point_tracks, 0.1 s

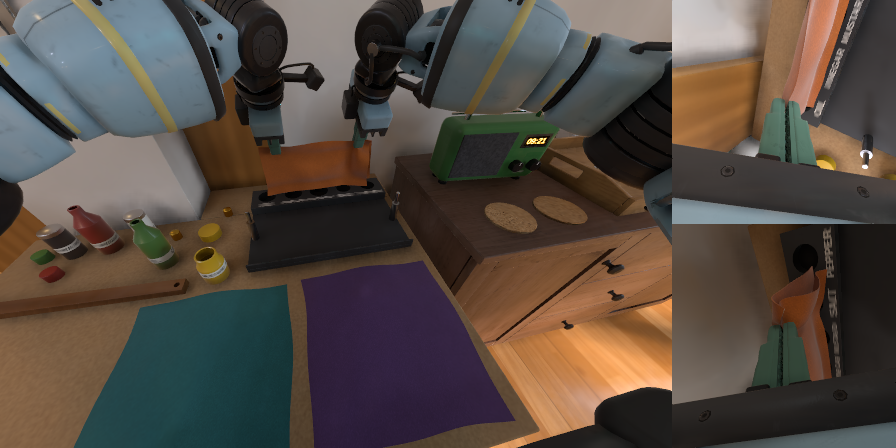R 48 -183 488, -10 33 94, 18 93 -31, 2. L -125 -159 461, -10 33 94, 17 93 -32, 2. Base. Head -11 43. Camera 368, 0 -73 -68
0: (371.0, 90.3, 0.376)
1: (356.2, 135.2, 0.492)
2: (358.3, 143.4, 0.485)
10: (262.2, 95.0, 0.348)
11: (274.6, 150.2, 0.457)
12: (273.7, 141.4, 0.464)
base: (0.000, 0.000, 0.000)
head: (-0.200, 0.747)

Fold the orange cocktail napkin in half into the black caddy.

0: (371.0, 90.3, 0.376)
1: (356.3, 135.5, 0.491)
2: (358.3, 143.0, 0.485)
10: (262.1, 95.2, 0.348)
11: (274.5, 149.9, 0.458)
12: (273.7, 141.9, 0.464)
